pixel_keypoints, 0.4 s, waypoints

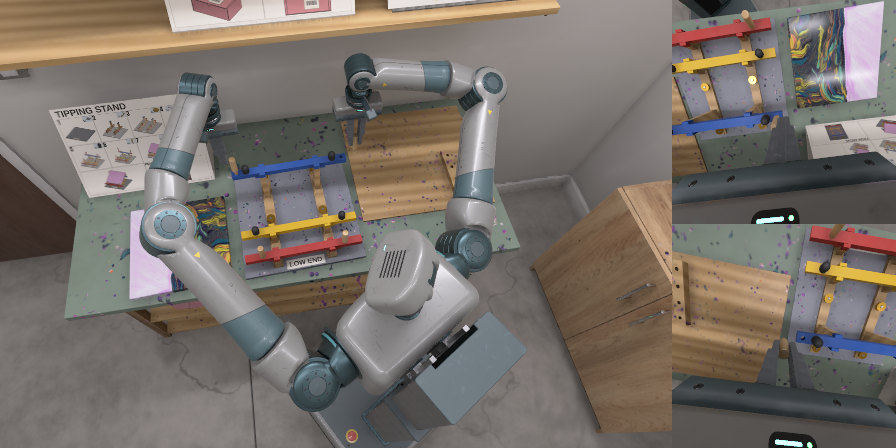R 57 -254 1262, -1 46 89, -98 18 -10, 16. L -319 -184 1182, -2 47 88, -98 18 -11, 0. Base. Camera 1228, 1 -46 -89

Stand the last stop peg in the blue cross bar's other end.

R509334493511375493504377494 L385355515389398513399395514
